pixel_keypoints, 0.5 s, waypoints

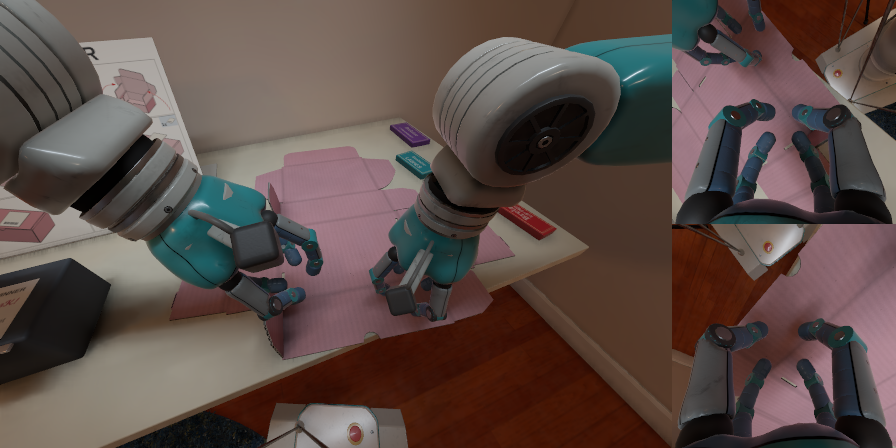R 93 80 291, -5 69 72, -16 -72 68, 43, tips 0 -29 124, 27 0 124, 0 28 124, -28 0 124. L -45 53 234, 51 53 68, 19 70 -68, 28, tips 0 20 123, 20 0 124, 0 -21 123, -20 0 123. Base. Head 2 46. Camera 312, -3 -69 -72

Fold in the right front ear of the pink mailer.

R731479492643610472623549469t500501499i501500499m500500499r500500499 L430462552478607569474556548t500500500i499500500m500502500r500500500
